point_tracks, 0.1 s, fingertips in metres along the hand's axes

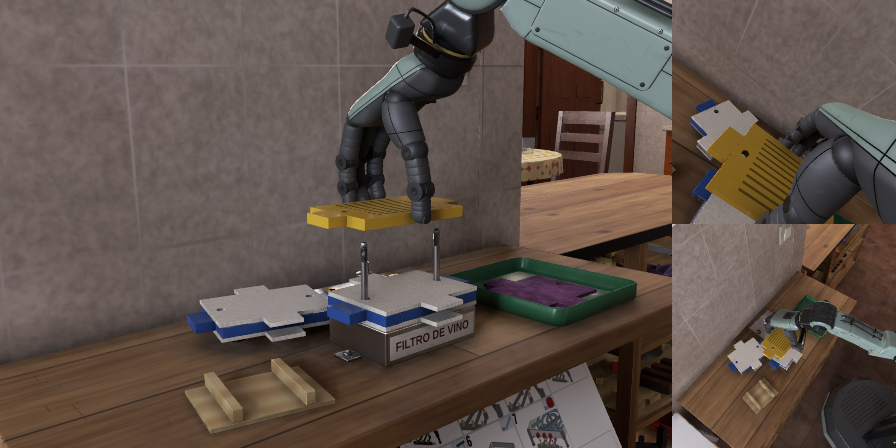R 56 -26 760, 2 98 19, -59 -15 79, 94, tips 20 -1 149, 27 112 150, 5 112 150, -16 111 145. Camera 286, -3 -98 -19
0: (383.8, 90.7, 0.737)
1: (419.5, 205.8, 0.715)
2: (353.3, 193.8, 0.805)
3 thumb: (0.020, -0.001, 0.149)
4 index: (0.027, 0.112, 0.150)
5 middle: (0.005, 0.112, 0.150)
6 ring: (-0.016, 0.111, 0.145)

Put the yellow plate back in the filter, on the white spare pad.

0: (398.7, 98.8, 0.736)
1: (431.6, 212.8, 0.720)
2: (371.2, 202.6, 0.798)
3 thumb: (0.019, 0.023, 0.150)
4 index: (0.027, 0.098, 0.151)
5 middle: (0.006, 0.104, 0.150)
6 ring: (-0.016, 0.107, 0.145)
